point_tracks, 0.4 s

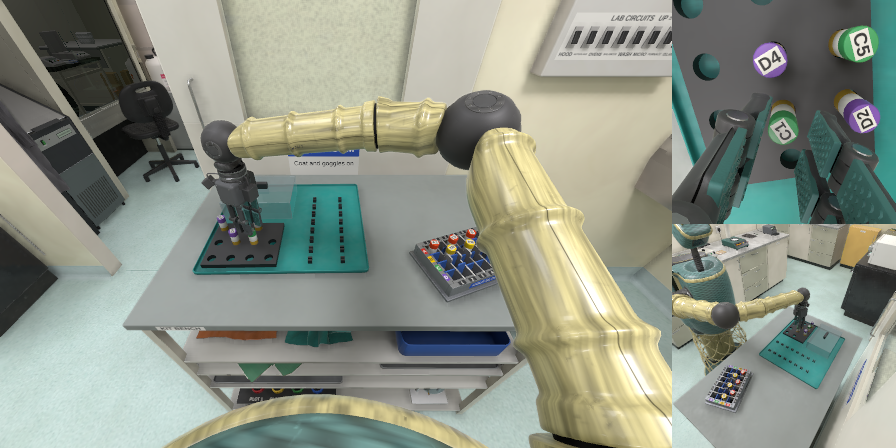R -240 -3 698, 0 74 67, 43 -60 67, 30. Head 11 42. Camera 554, 0 -75 -66
0: (236.1, 184.9, 0.618)
1: (241.3, 227.5, 0.682)
2: (253.2, 216.6, 0.715)
head: (0.187, 0.726)

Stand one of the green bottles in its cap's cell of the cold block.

0: (238.1, 191.6, 0.631)
1: (243.1, 232.8, 0.695)
2: (254.7, 221.9, 0.728)
head: (0.188, 0.726)
